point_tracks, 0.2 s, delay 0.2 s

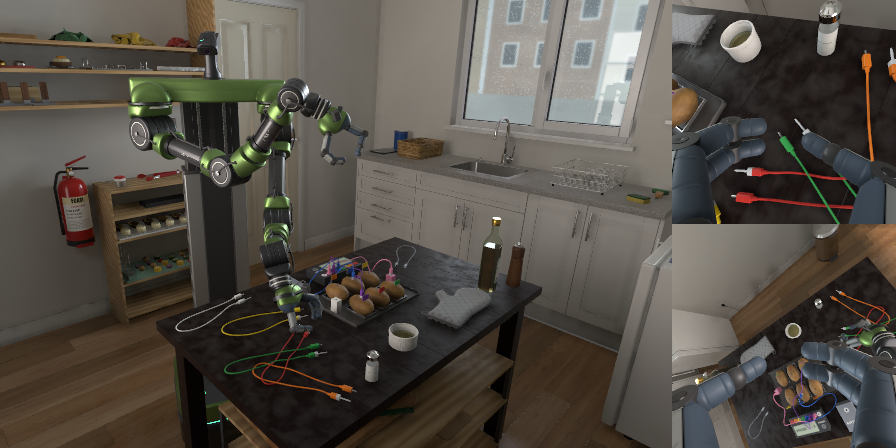R 42 -174 1222, 42 91 2, -89 42 -18, 34, tips 0 -26 129, 12 25 130, -12 25 131. L -61 292 1303, 64 73 25, -35 56 -75, 34, tips 0 26 129, 12 -25 130, -12 -25 130. Base. Camera 1549, 2 -95 -32
0: (331.8, 119.1, 1.219)
1: (359.1, 155.4, 1.226)
2: (341.7, 163.1, 1.217)
3: (0.000, -0.026, 0.129)
4: (0.012, 0.025, 0.130)
5: (-0.012, 0.025, 0.131)
10: (286.7, 294.9, 1.274)
11: (310.4, 330.2, 1.283)
12: (317.7, 316.6, 1.324)
13: (0.000, 0.026, 0.129)
14: (0.012, -0.025, 0.130)
15: (-0.012, -0.025, 0.130)
base: (0.000, 0.000, 0.000)

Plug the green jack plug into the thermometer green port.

0: (333.7, 119.4, 1.222)
1: (360.8, 155.6, 1.229)
2: (343.4, 163.3, 1.219)
10: (287.9, 294.7, 1.275)
11: (311.6, 330.0, 1.285)
12: (318.7, 316.5, 1.325)
base: (0.000, 0.002, -0.002)
